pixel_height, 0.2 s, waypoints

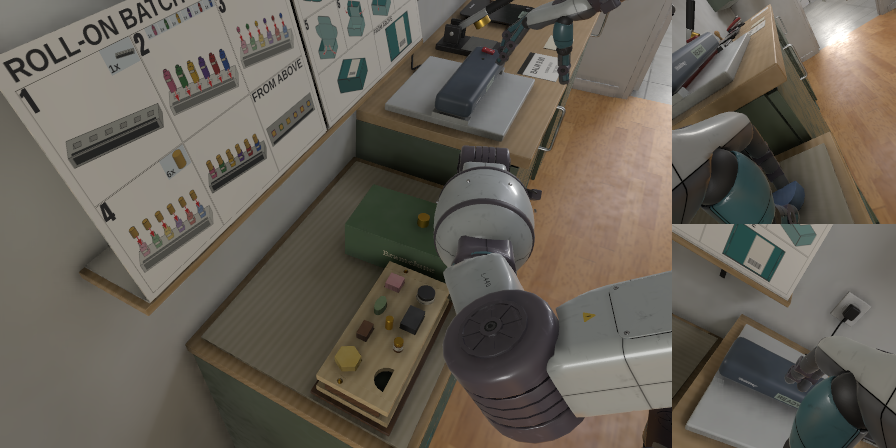R 426 499 989, -3 100 2, -78 -4 63, 119, tips 21 -14 152, 30 130 154, 6 130 155. L 309 747 777, 1 100 4, -32 4 -95, 6, tips 22 -41 152, 23 -80 154, 9 -54 87. Camera 783, -1 70 71, 100 2 0

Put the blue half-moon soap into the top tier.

R532065283t500500500i500500500m500500500 L478212038500500500494t501494499i501507498m500500497
